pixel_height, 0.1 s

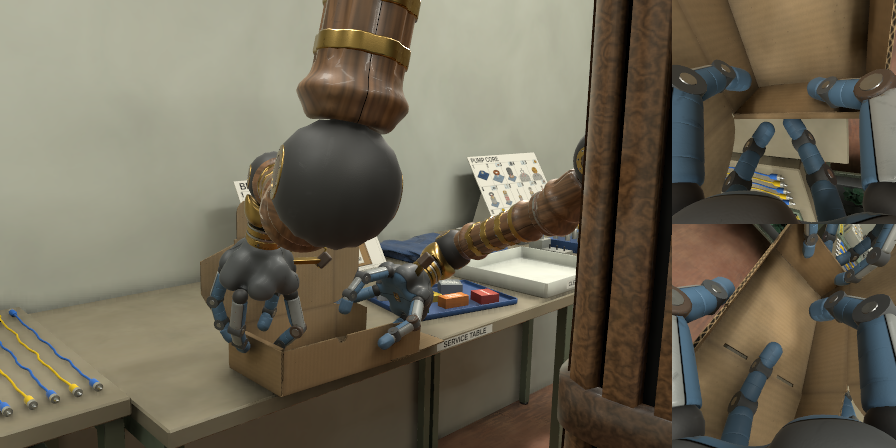R 38 393 1132, -72 41 -57, -62 1 79, 154, tips 0 -80 180, 50 0 179, 3 94 179, -18 2 178. L -144 365 1005, -20 95 24, 92 26 -29, 58, tips 0 48 179, 60 0 179, 0 -30 179, -12 0 179. Base. Camera 442, 0 17 99, 100 0 0

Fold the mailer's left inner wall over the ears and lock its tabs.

R356331045498499503485t500501500i500500499m499493501r490504503 L247338077t500501500i500500500m500500500r500500500
